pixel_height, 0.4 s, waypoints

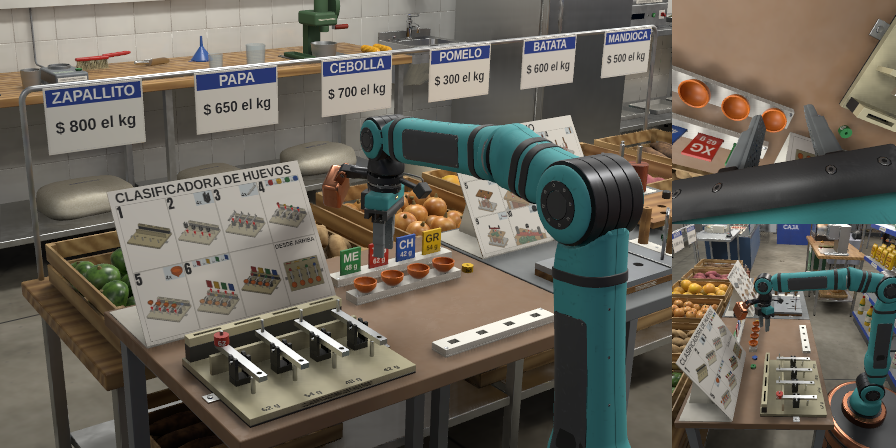R 95 635 1727, -1 100 0, -36 -1 -93, 46. Camera 767, 0 32 95, 100 0 0

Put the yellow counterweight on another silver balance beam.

R436234115501468499500
